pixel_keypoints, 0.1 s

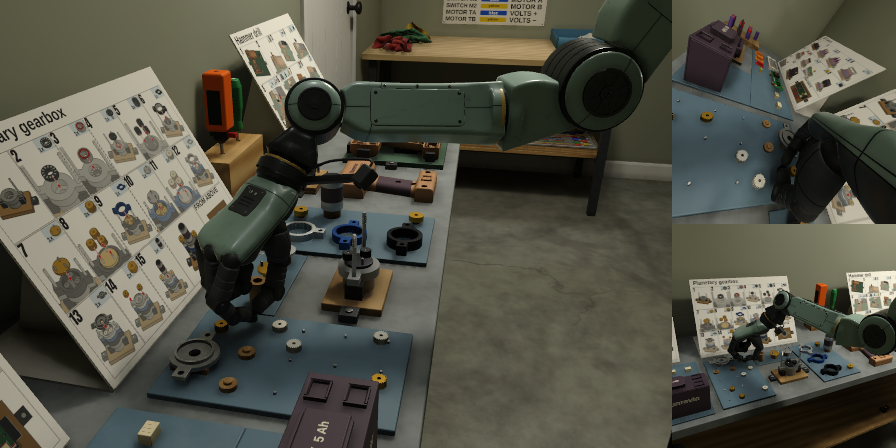R -106 112 755, -4 93 38, -68 25 -69, 0, tips 22 41 129, 25 68 131, 8 52 84, -13 48 74. Camera 437, 0 -91 -42

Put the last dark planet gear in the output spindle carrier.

R411495498421626500405637496t500505498i501495498m500500496r500501497
